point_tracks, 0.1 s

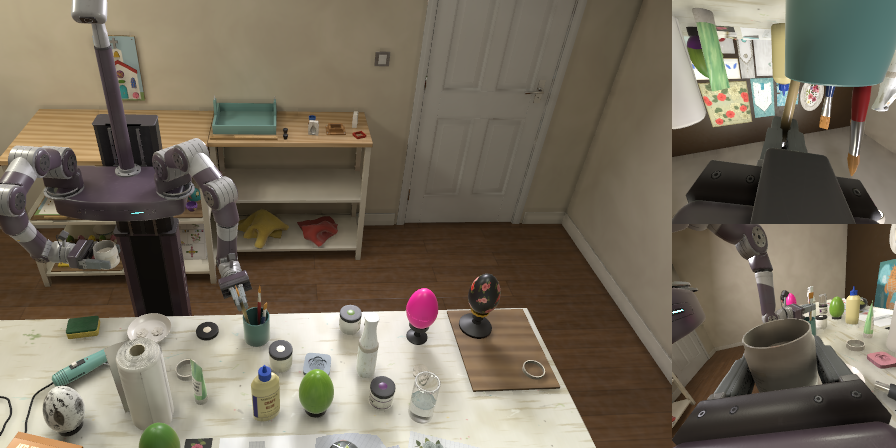R -736 106 1805, 100 8 0, -5 59 -81, 73. L -293 251 1716, 35 57 -74, 93 -31 20, 10. Base. Camera 1407, 5 -80 -59
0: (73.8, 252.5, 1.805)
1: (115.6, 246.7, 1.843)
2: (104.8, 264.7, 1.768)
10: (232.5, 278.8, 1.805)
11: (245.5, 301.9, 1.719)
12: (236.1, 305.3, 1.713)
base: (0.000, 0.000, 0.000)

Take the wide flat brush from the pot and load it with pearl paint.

0: (62.3, 254.0, 1.808)
1: (103.6, 249.4, 1.840)
2: (93.2, 265.6, 1.773)
10: (230.7, 270.3, 1.782)
11: (241.8, 293.7, 1.694)
12: (235.6, 296.0, 1.690)
